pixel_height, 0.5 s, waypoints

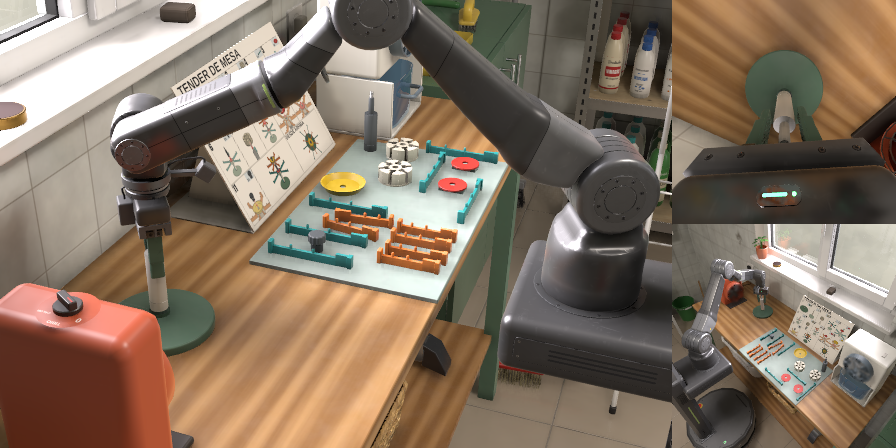R -270 743 1213, 0 100 0, 31 0 -95, 37. Base. Camera 859, 0 49 87, 100 -1 0

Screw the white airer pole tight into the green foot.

R154261116500445500501 B500500500
